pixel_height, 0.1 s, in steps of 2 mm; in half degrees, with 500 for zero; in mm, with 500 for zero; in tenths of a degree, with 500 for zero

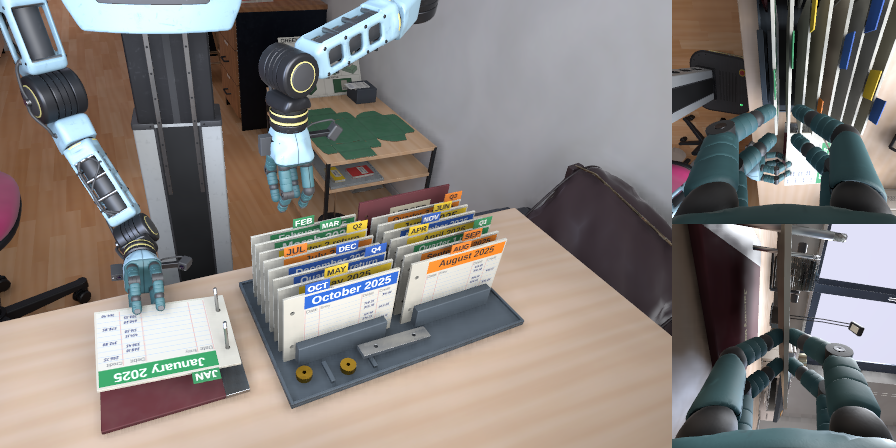R -281 628 585, 39 1 -92, 13 -99 5, 0, tips 19 -6 130, 19 9 131, -19 8 131, -19 -6 130. L -52 465 707, 1 100 -1, 42 -1 -91, 16, tips 19 16 131, 19 -16 131, -19 -16 131, -19 16 131. Base. Camera 1438, 4 59 81, 100 -6 0

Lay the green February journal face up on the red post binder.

R148309404500500500500t500525484i500463471m500463472r500532477 L303199476501500501501t500500500i500500500m500500500r500500500 B500500500
